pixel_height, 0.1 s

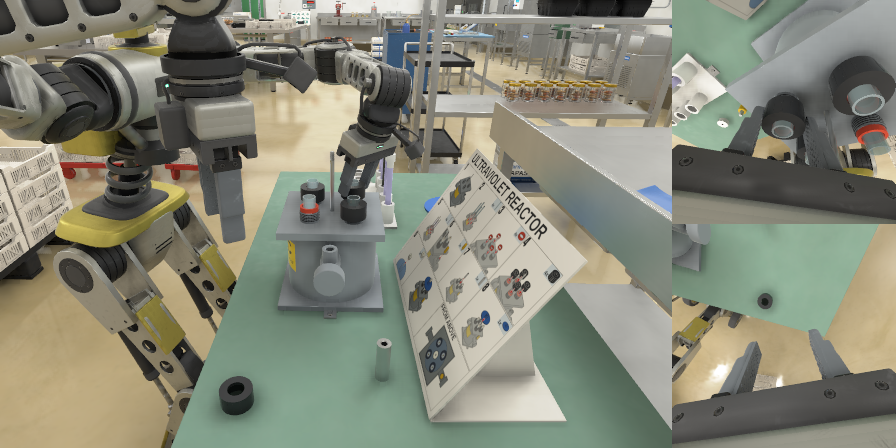R -112 192 395, 0 100 0, 47 0 -88, 58. L 38 321 796, -24 94 25, -72 0 -69, 47. Base. Camera 523, 0 45 89, 100 -1 0

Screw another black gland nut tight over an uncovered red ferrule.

R223214331 L354184202500488499490
